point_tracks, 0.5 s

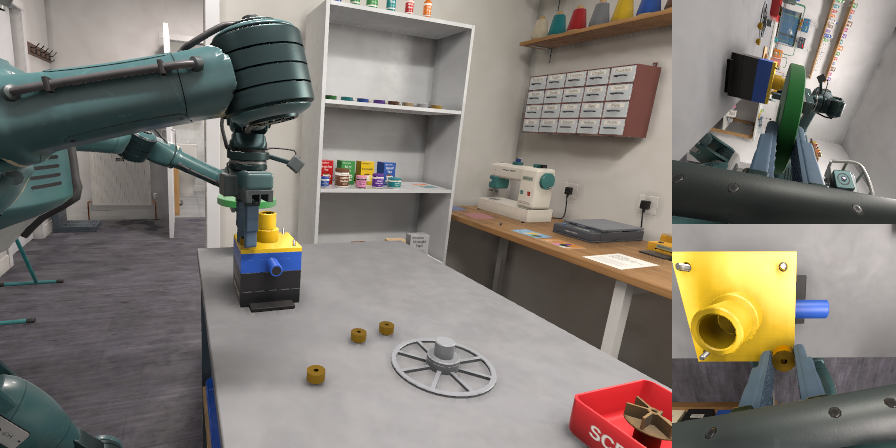R -157 25 727, -7 97 22, 54 22 -81, 23. L -233 -69 1048, 34 23 -91, 7 -97 -21, 16. Base. Camera 323, 6 -97 -22
0: (247.0, 168.6, 0.701)
1: (241.3, 234.0, 0.744)
2: (250.3, 240.0, 0.709)
10: (237.4, 188.9, 1.157)
11: (243.6, 189.0, 1.044)
12: (243.3, 202.9, 1.052)
base: (0.000, 0.000, 0.000)

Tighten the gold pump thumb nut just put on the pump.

0: (246.9, 168.6, 0.701)
1: (249.8, 235.9, 0.735)
2: (241.5, 237.9, 0.719)
10: (237.4, 189.0, 1.158)
11: (243.6, 189.4, 1.045)
12: (243.3, 202.5, 1.052)
